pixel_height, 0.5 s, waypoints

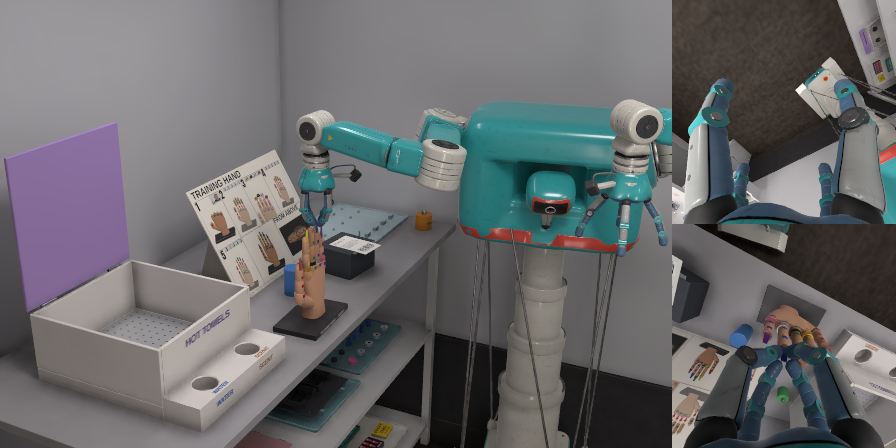R -43 678 1787, 0 100 -1, -73 0 -68, 10, tips 0 -12 123, 12 0 124, 0 12 123, -12 0 123. L 522 574 1432, 0 100 0, -96 0 29, 126, tips 0 73 123, 73 0 123, 0 -73 123, -73 0 123. Base. Camera 921, 0 36 93, 100 0 0

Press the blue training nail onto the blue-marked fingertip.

R316219243500500500490t500507498i488500497m500493497r511500497 L620234348 B500500500
